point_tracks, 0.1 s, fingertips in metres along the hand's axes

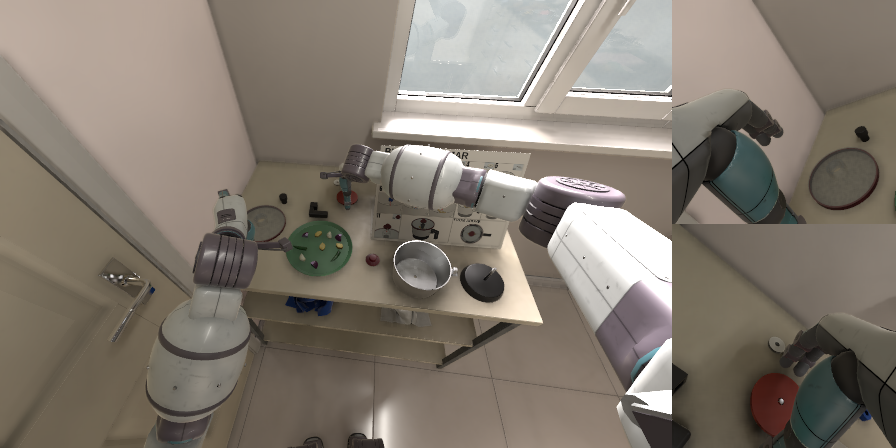R 39 -112 927, 0 63 78, -3 -78 63, 94, tips 21 1 153, 34 116 155, 9 115 154. L -237 7 641, -17 27 95, 36 91 -19, 119, tips 21 14 152, 30 -130 154, 6 -130 154. Base. Camera 1511, 0 -63 -78
0: (346.7, 166.5, 0.834)
1: (346.6, 204.0, 0.891)
2: (344.7, 182.2, 0.963)
3 thumb: (0.021, 0.001, 0.153)
4 index: (0.034, 0.116, 0.155)
5 middle: (0.009, 0.115, 0.154)
10: (232.1, 211.1, 0.527)
11: (250.5, 251.2, 0.628)
12: (234.5, 201.4, 0.655)
13 thumb: (0.021, 0.014, 0.152)
14 index: (0.030, -0.130, 0.154)
15 middle: (0.006, -0.130, 0.154)
base: (0.000, 0.000, 0.000)

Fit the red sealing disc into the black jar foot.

0: (346.6, 169.2, 0.842)
1: (346.4, 206.2, 0.899)
2: (344.6, 184.3, 0.971)
3 thumb: (0.021, 0.000, 0.153)
5 middle: (0.009, 0.116, 0.154)
10: (232.1, 211.2, 0.527)
11: (250.5, 251.2, 0.628)
12: (234.5, 201.4, 0.654)
13 thumb: (0.021, 0.013, 0.152)
